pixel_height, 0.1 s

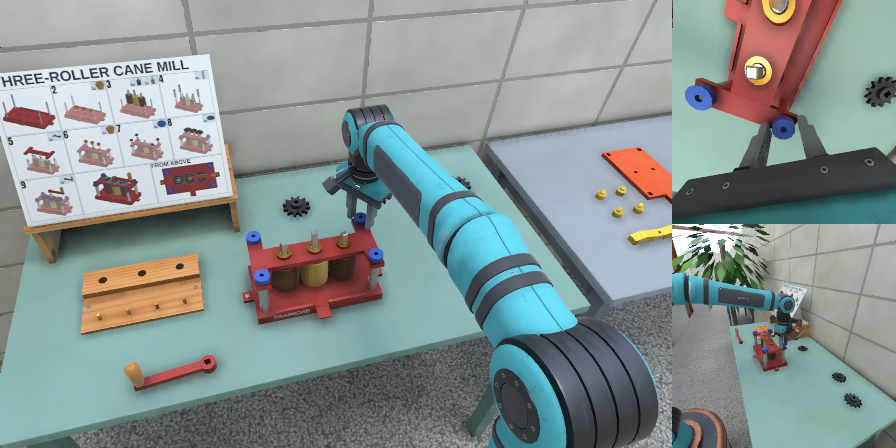R 79 733 731, 0 100 0, -78 0 63, 37. Camera 869, 3 72 69, 100 -4 0

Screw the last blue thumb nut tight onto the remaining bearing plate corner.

R360216136500426500500
